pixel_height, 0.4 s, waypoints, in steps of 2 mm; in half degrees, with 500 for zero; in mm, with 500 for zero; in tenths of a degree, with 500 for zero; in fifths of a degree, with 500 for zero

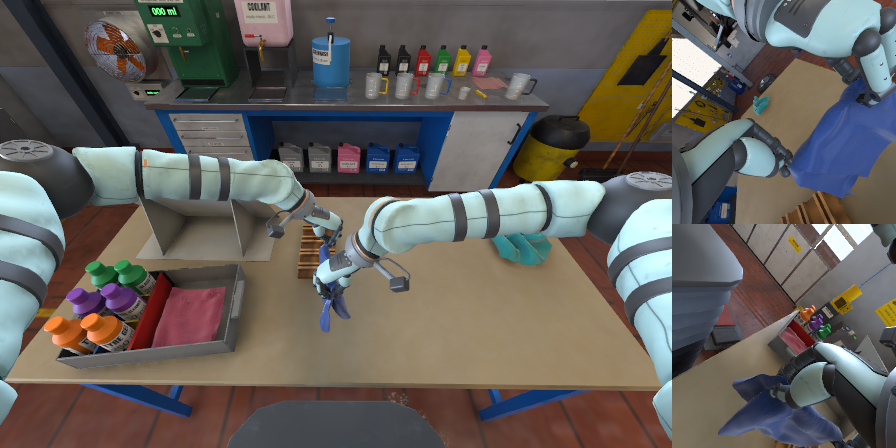R -5 463 251, 0 100 0, -100 0 -9, 0, tips 14 34 104, 18 48 105, 2 46 105. L -17 462 374, 0 100 0, -100 0 -9, 0, tips 11 -51 98, 17 -35 103, 4 -34 99. Base. Head 0 45. Camera 1504, 0 72 69, 100 0 0

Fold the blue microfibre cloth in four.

R333292520t504534479i498477488m502489494 L328243521500500500500t506483488i498516490m500502499 B500380498
